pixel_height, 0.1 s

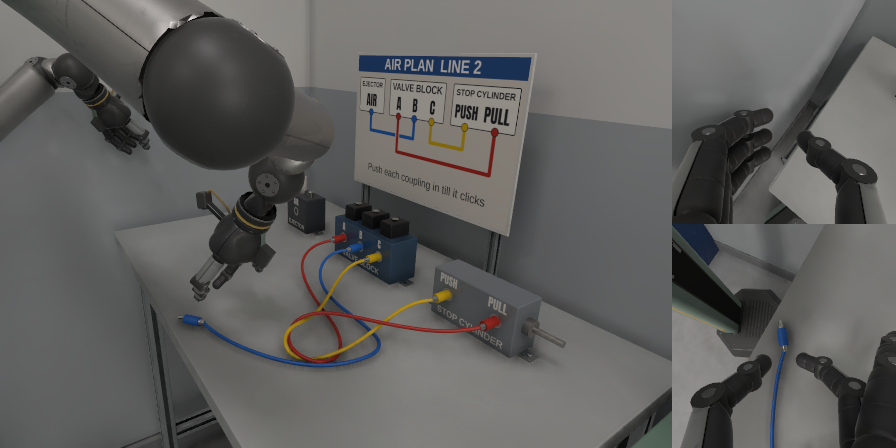R -195 351 662, -50 84 20, 41 2 91, 24, tips 0 -22 145, 23 98 133, 0 20 146, -23 103 129. L -507 218 1183, 25 77 59, 92 1 -39, 24, tips 0 22 145, 23 -20 147, 0 -20 147, -23 -20 147. Base. Camera 431, 1 34 94, 100 -2 0

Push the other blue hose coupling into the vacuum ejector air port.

R207284081500496500499t500500500i500504496m500500500r500500500 L137142213500500500501t500500500i500500500m500500500r500500500 B500500500
